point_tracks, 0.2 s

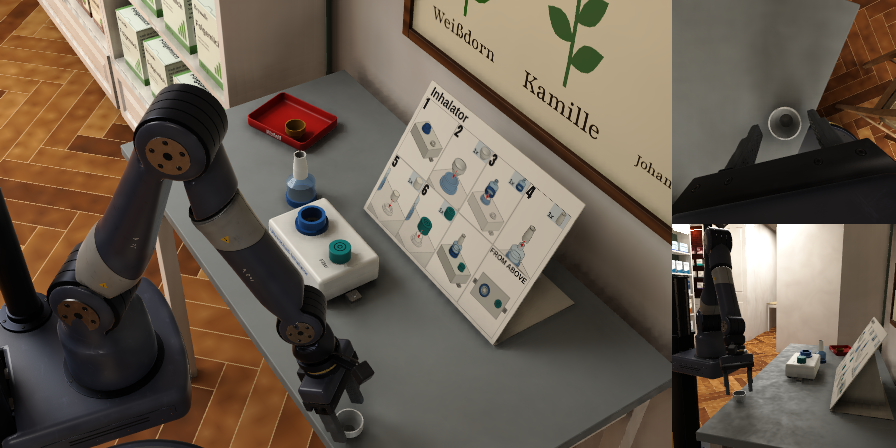R 18 304 1399, 30 77 56, -36 64 -68, 67. Camera 1217, 0 -73 -68
0: (322.9, 363.0, 1.332)
1: (355.7, 393.4, 1.429)
2: (336.3, 436.8, 1.370)

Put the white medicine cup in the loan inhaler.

0: (324.2, 366.5, 1.337)
1: (356.9, 396.6, 1.434)
2: (337.6, 440.0, 1.374)
